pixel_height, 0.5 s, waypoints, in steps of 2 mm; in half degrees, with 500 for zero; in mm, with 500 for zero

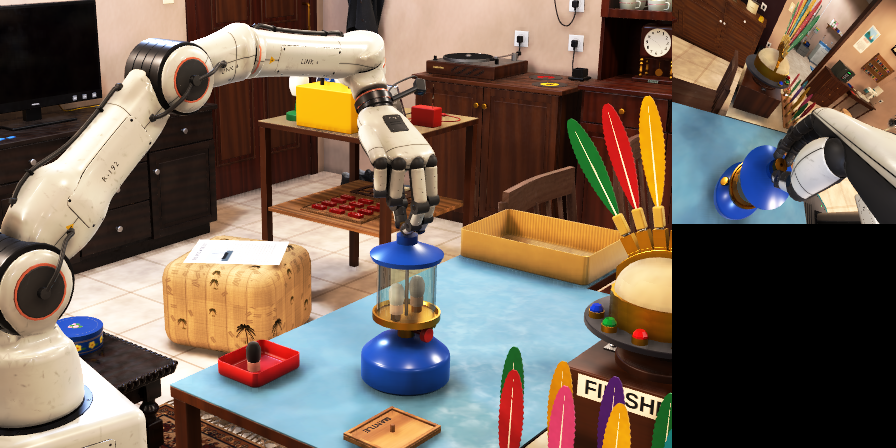R 120 480 1605, 0 100 0, 45 0 -89, 16, tips 20 47 176, 34 84 178, 8 84 177, -14 61 80, -31 59 72. Camera 1549, 0 29 96, 100 0 0

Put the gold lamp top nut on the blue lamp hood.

R406220535500488501504t500499500i500503500m500502500r499500500l501499500
